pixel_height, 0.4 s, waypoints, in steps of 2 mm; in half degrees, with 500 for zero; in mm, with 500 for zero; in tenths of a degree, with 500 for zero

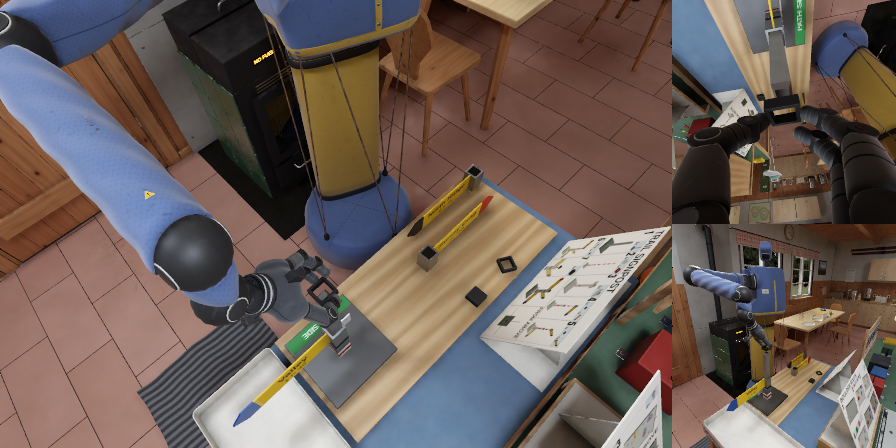R -92 727 311, 43 82 38, -51 -13 85, 34, tips 0 -30 177, 15 30 178, -15 24 177. Base. Camera 1922, -8 85 52, 100 10 0

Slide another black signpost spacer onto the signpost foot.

R328308541503501503485t500504499i500493498m500499500 B500500500
